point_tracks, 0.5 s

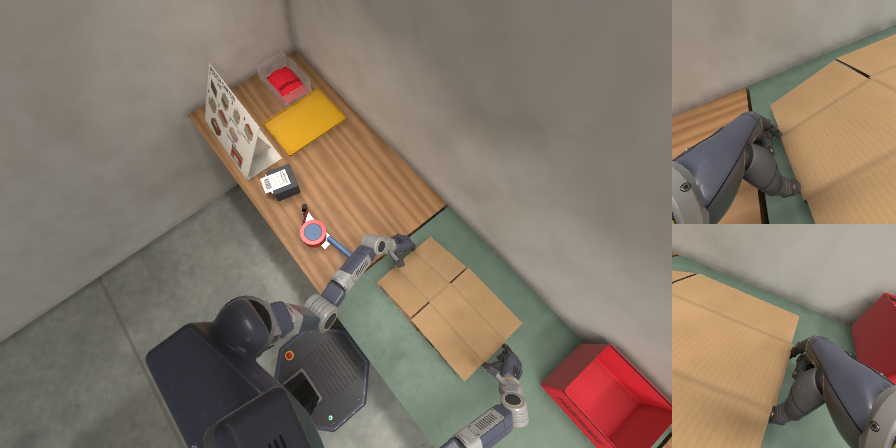R 558 465 1113, -16 6 98, 80 -58 17, 59, tips 12 -4 124, 13 98 125, 6 43 74, -10 40 66, -21 39 60. L 281 130 1258, 25 57 78, -79 59 -17, 50, tips 11 -3 125, 11 -93 126, 6 -43 69, -9 -40 61, -21 -40 55. Base. Camera 1266, -4 -33 -94
0: (515.7, 366.1, 0.995)
1: (483.1, 360.1, 1.106)
2: (498.8, 345.7, 1.119)
3: (0.012, -0.004, 0.124)
4: (0.013, 0.098, 0.125)
5: (0.006, 0.043, 0.074)
6: (-0.010, 0.040, 0.066)
7: (-0.021, 0.039, 0.060)
10: (402.1, 239.6, 1.164)
11: (398.0, 260.4, 1.252)
12: (411.0, 249.9, 1.264)
13: (0.011, -0.003, 0.125)
14: (0.011, -0.093, 0.126)
15: (0.006, -0.043, 0.069)
16: (-0.009, -0.040, 0.061)
17: (-0.021, -0.040, 0.055)
base: (0.000, 0.000, 0.000)

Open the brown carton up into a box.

0: (518.4, 361.7, 0.954)
1: (486.4, 356.6, 1.066)
2: (500.0, 343.7, 1.078)
3: (0.015, 0.004, 0.125)
4: (0.015, 0.090, 0.126)
5: (0.006, 0.043, 0.069)
6: (-0.010, 0.040, 0.061)
7: (-0.020, 0.040, 0.055)
10: (408.0, 238.1, 1.099)
11: (401.8, 259.5, 1.190)
12: (416.3, 248.1, 1.203)
13: (0.015, 0.001, 0.124)
14: (0.015, -0.094, 0.125)
15: (0.006, -0.043, 0.070)
16: (-0.010, -0.041, 0.061)
17: (-0.021, -0.040, 0.056)
